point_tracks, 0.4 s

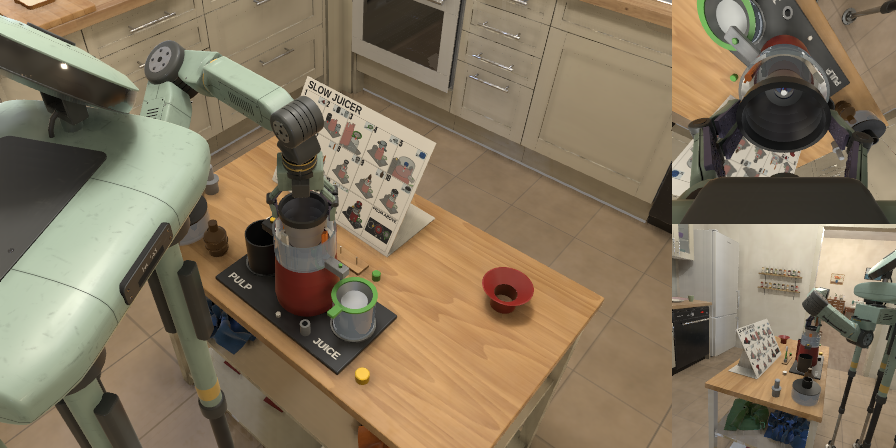R -66 -27 1231, 0 59 81, -100 4 -3, 99. Base. Camera 1100, -1 -72 -70
0: (299.5, 170.3, 1.134)
1: (332.0, 208.7, 1.232)
2: (272.6, 210.9, 1.229)
base: (0.000, 0.000, 0.000)

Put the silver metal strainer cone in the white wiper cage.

0: (299.9, 180.4, 1.150)
1: (330.5, 217.5, 1.248)
2: (275.0, 219.7, 1.246)
